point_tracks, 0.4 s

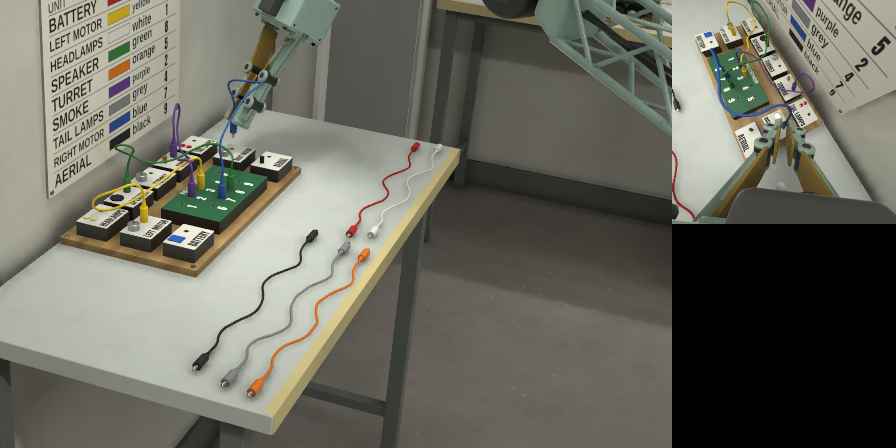R -163 -193 1927, -47 88 11, -58 -40 71, 11. Camera 1577, 8 -89 -44
0: (272.9, 49.3, 1.915)
1: (245.2, 114.3, 1.916)
2: (236.1, 108.5, 1.938)

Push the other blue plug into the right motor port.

0: (273.1, 52.9, 1.918)
1: (243.8, 116.7, 1.924)
2: (237.8, 112.9, 1.938)
